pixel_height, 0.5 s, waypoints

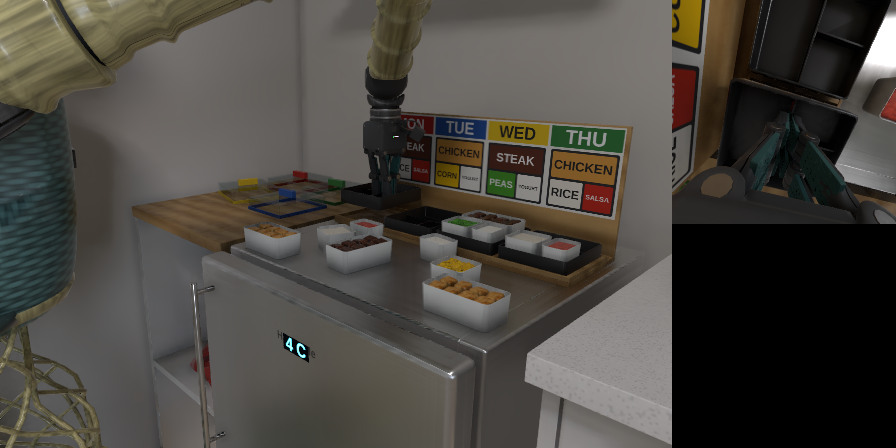R 100 248 1119, 0 100 1, -73 1 -68, 2. Base. Camera 315, 0 27 96, 100 1 0

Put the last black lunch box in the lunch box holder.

R383194059500500500498 B500500500
